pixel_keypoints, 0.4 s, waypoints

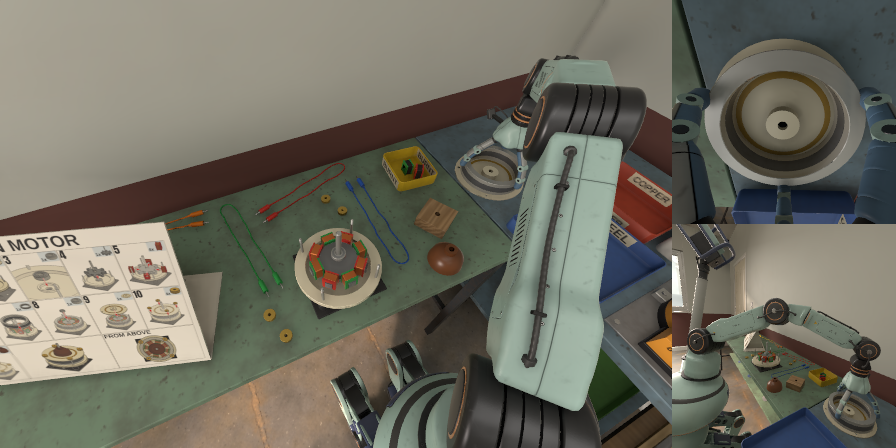R 461 -171 832, -2 58 82, 100 8 -4, 142, tips 0 -89 142, 78 45 141, -77 44 142. Base. Head -25 55. Camera 623, 0 -57 -82

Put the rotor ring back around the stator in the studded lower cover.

R684344466632396471690402469t500551506i429460499m569460498 B500500500 E499500
